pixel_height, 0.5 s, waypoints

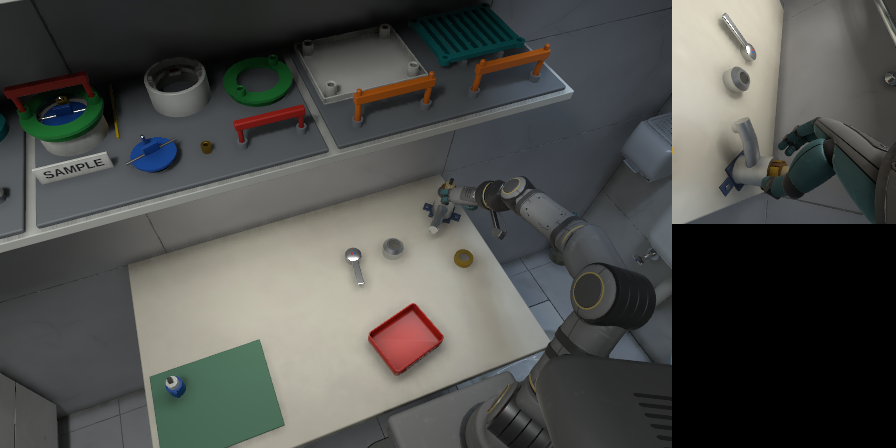R 308 920 716, 15 89 43, -93 -2 37, 41, tips 13 13 104, 17 66 105, 3 67 105. Base. Camera 1053, 1 81 58, 100 -1 0

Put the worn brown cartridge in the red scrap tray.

R453181171523482490501t500499500i500501500m500499500 B500500500
